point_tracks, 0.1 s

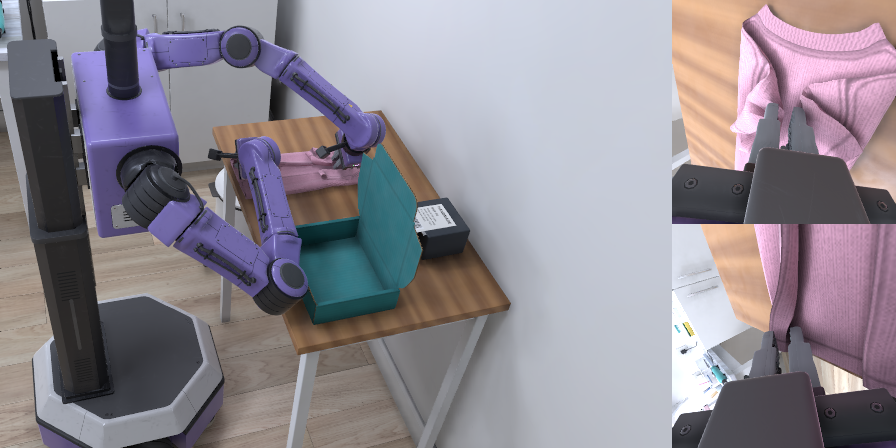R -239 -160 1795, -33 -5 94, 11 99 9, 14. L 7 -160 1845, -29 26 92, 21 96 -21, 13. Base. Camera 1151, 13 -73 -67
0: (250.0, 157.0, 1.682)
1: (238.6, 152.1, 1.793)
2: (240.3, 165.8, 1.796)
10: (352.4, 143.5, 1.735)
11: (339.2, 166.6, 1.842)
12: (336.5, 154.5, 1.849)
base: (0.000, 0.000, 0.000)

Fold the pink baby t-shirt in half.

0: (250.2, 155.7, 1.678)
1: (238.8, 151.5, 1.790)
2: (240.5, 165.2, 1.792)
10: (352.6, 141.9, 1.731)
11: (339.6, 165.3, 1.838)
12: (336.9, 153.3, 1.845)
